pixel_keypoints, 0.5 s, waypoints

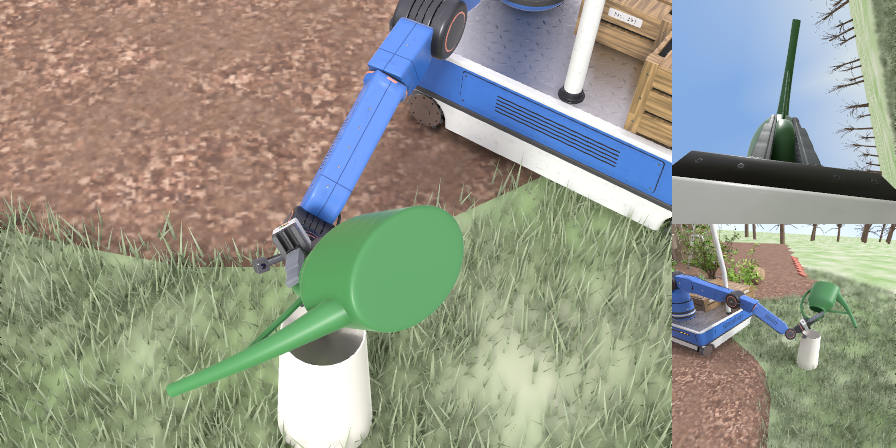R -56 102 1416, 0 30 -95, 50 83 26, 26. Camera 1618, 0 -66 -76

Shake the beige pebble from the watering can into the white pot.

R470530492479583501484597501
